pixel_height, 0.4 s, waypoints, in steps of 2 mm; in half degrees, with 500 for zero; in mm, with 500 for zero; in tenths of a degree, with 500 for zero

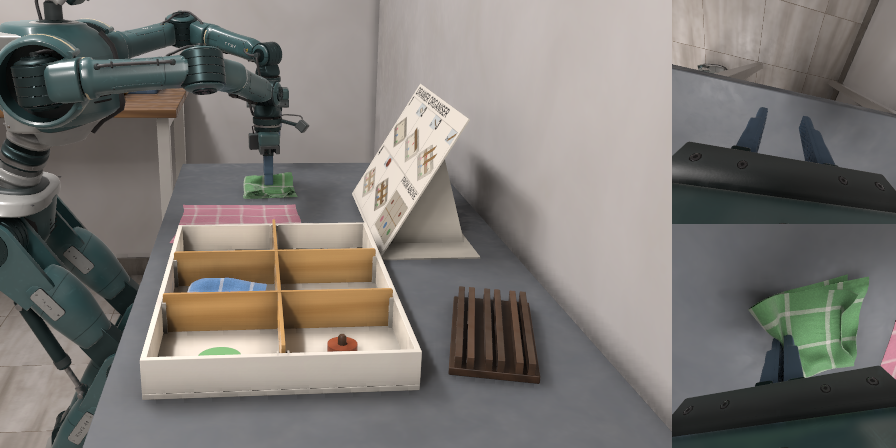R -154 501 1808, 1 100 -3, 17 -3 -98, 3. L -174 436 2041, 0 100 1, 100 0 9, 43. Base. Camera 1321, 1 32 95, 100 -2 0

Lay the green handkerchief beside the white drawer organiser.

R268119488503508501497 L267132443500500500500 B500500500
